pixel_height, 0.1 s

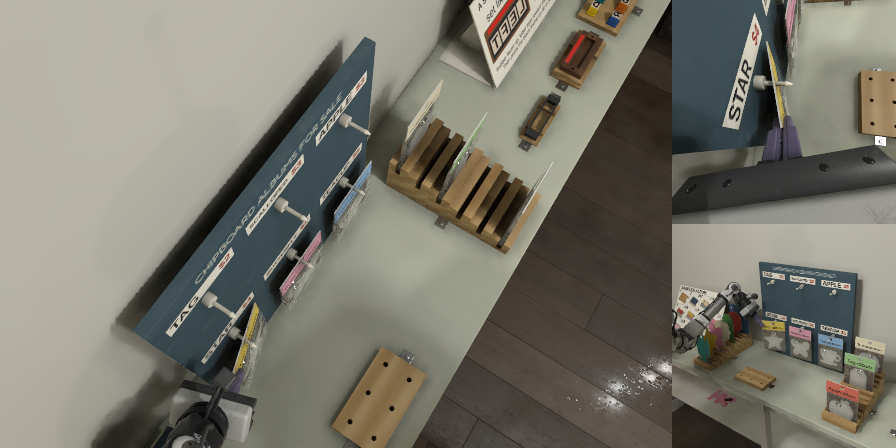R -163 992 139, 16 77 61, 97 0 -25, 2. Base. Camera 1162, 0 93 37, 100 0 0

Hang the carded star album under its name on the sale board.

R234375170500500500512 B500500500
